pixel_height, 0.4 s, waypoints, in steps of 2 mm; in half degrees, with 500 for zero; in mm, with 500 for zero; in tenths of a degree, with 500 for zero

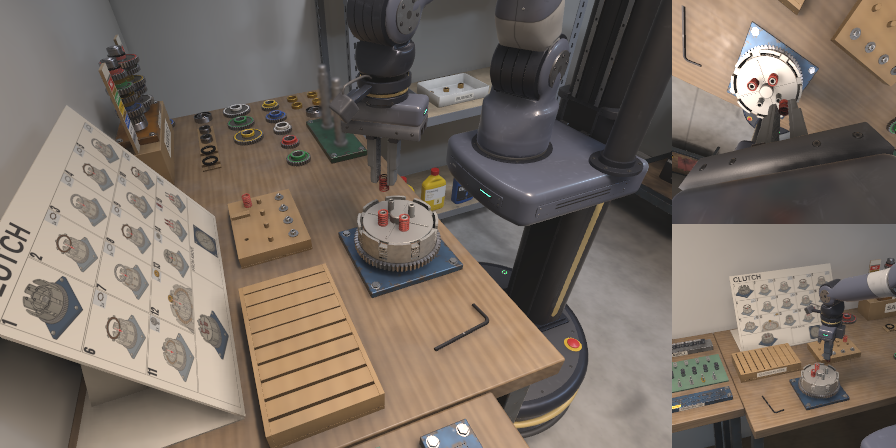R 47 324 516, -1 100 0, -92 -1 40, 15. Base. Camera 1344, -5 63 78, 100 8 0

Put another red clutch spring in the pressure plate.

R391182503499505499485 B500500500
